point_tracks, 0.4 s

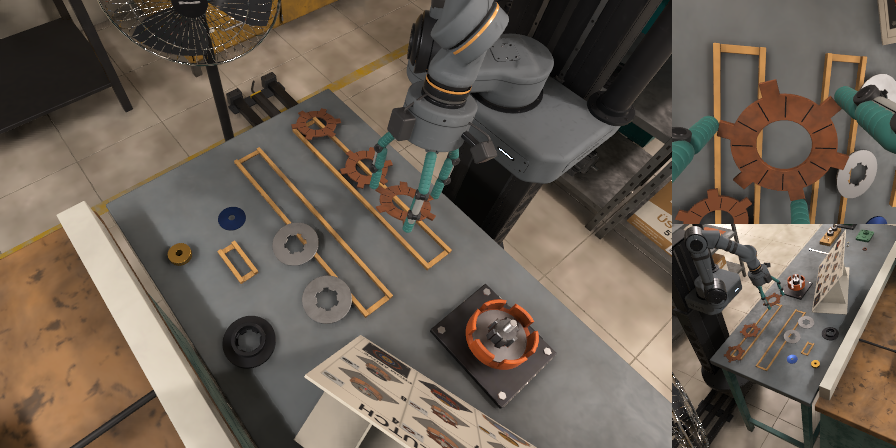R 119 -38 766, -16 70 69, -6 69 -72, 110. Base. Camera 752, 3 -52 -85
0: (425.7, 142.1, 0.682)
1: (403.0, 176.7, 0.812)
2: (406.8, 227.3, 0.719)
base: (0.000, 0.000, 0.000)

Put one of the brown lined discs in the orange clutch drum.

0: (456.7, 159.3, 0.661)
1: (421.9, 207.3, 0.774)
2: (447.6, 249.4, 0.675)
